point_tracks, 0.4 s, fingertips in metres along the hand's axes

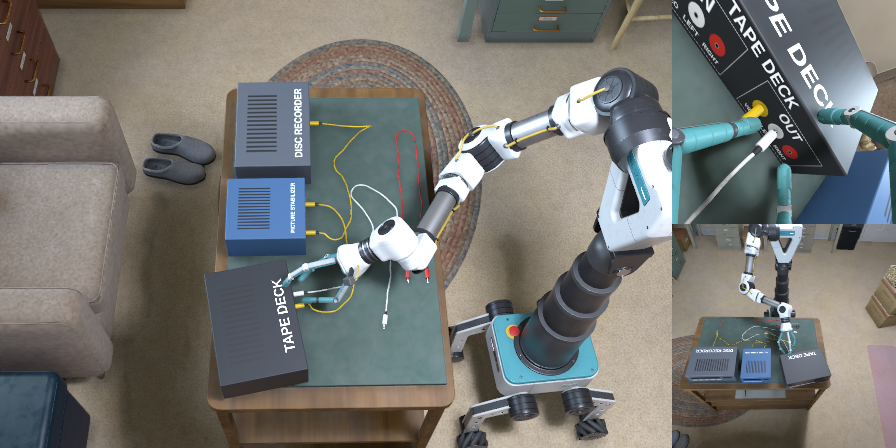R -89 155 1880, -78 43 46, -45 -89 6, 62, tips 0 -33 200, 40 21 201, -29 17 199. Base. Camera 1785, 2 -50 -86
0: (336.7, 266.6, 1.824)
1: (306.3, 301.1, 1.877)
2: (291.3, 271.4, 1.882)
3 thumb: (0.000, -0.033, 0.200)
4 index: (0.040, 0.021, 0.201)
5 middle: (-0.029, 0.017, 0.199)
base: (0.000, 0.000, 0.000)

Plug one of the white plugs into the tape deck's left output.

0: (337.4, 267.3, 1.835)
1: (306.5, 298.5, 1.891)
2: (294.6, 275.1, 1.896)
3 thumb: (0.000, -0.034, 0.200)
4 index: (-0.008, 0.002, 0.188)
5 middle: (-0.029, 0.017, 0.200)
